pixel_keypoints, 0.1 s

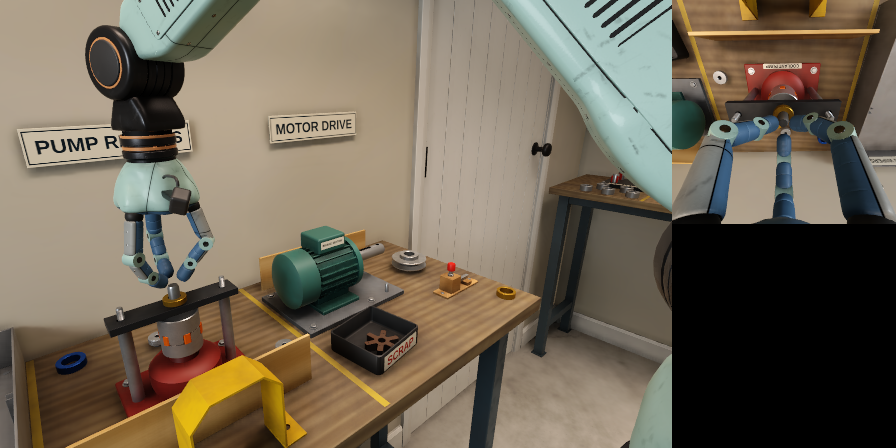R -216 64 502, 1 95 31, -99 6 -14, 16, tips 0 -16 144, 14 8 144, -14 8 144. Base. Camera 390, -2 -95 -31

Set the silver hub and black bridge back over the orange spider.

R313423525350553531306560515t500490502i509505502m492505501 B500500500
